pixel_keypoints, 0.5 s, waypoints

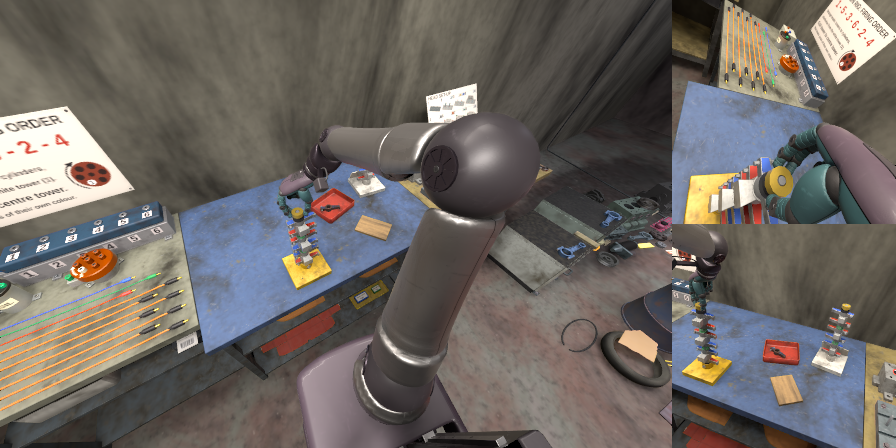R -111 -35 683, 0 67 74, -100 -4 4, 28, tips 15 24 125, 24 66 126, 6 67 126, -10 41 61, -22 40 55. Base. Head -19 48. Camera 1638, 0 -66 -75

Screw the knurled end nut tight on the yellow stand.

R455430500464486488458476512t501506498i500497499m500496499r500500501l501499501 B500500500 E500500
